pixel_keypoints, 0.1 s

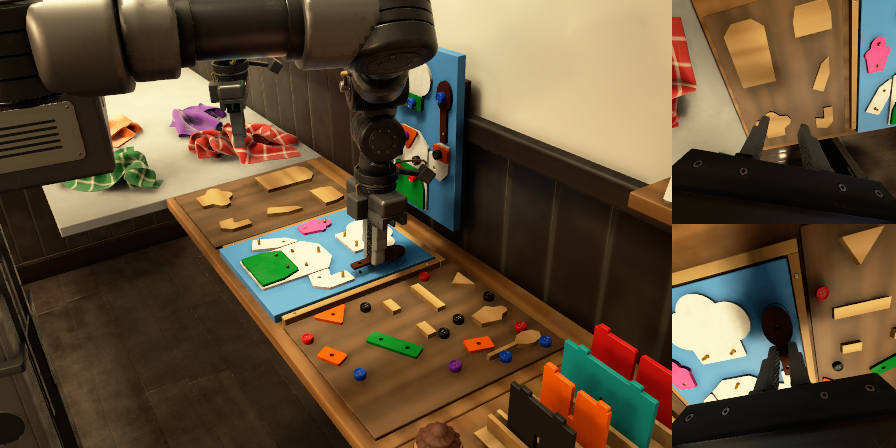R 63 49 1079, 0 89 45, 49 39 -78, 14. L -191 -174 1301, 6 88 48, 6 48 -88, 41. Base. Camera 607, -6 -88 -48

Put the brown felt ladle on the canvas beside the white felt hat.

R539448503533542498539550507 L396280500 B500500500
